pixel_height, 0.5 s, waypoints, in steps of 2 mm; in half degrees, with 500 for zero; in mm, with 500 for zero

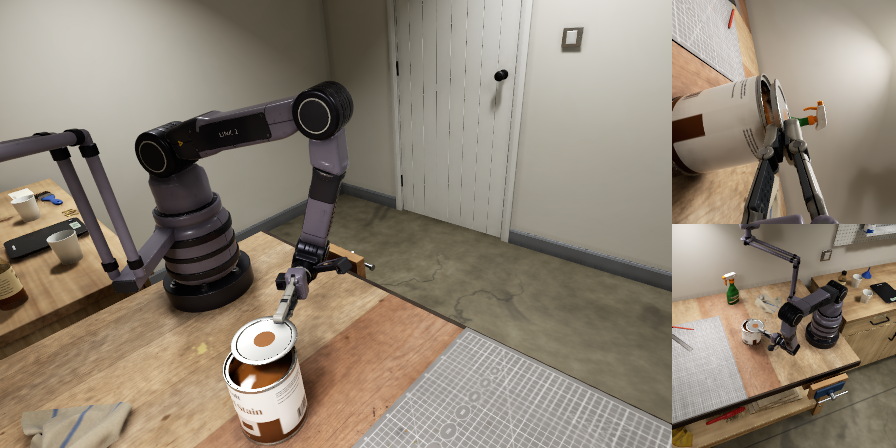R -133 415 493, -19 1 -98, 0 -100 -1, 2. Camera 1418, -5 46 89, 99 11 0

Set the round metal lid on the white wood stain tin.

R283323495500500500498
